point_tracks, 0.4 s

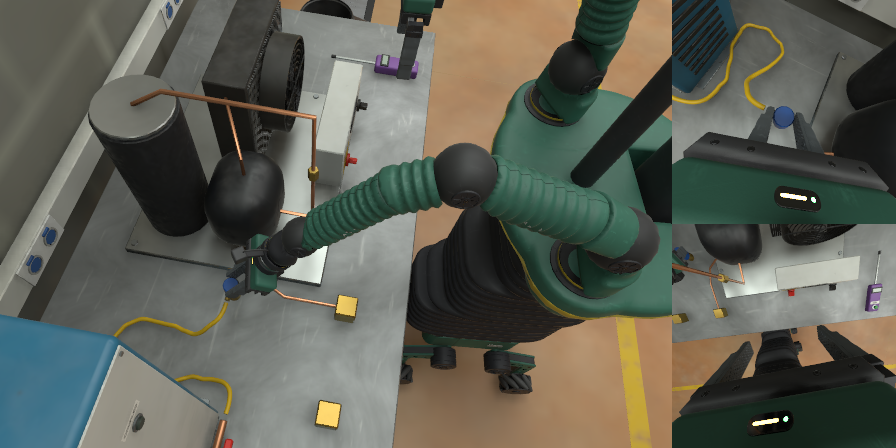R 126 -325 865, -5 48 88, 7 -88 48, 110. L -224 130 1012, -62 41 67, -7 -88 47, 35. Camera 1097, 5 -48 -88
0: (416.3, -11.2, 0.759)
1: (403.0, 73.4, 0.834)
2: (403.2, 24.6, 0.896)
10: (260.3, 263.5, 0.932)
11: (232.5, 271.1, 1.025)
12: (231.6, 294.8, 0.999)

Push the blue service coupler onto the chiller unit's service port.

0: (416.7, -11.3, 0.760)
1: (403.3, 73.3, 0.834)
2: (403.4, 24.5, 0.896)
10: (300.9, 260.8, 0.910)
11: (268.9, 271.1, 1.001)
12: (268.8, 291.0, 0.979)
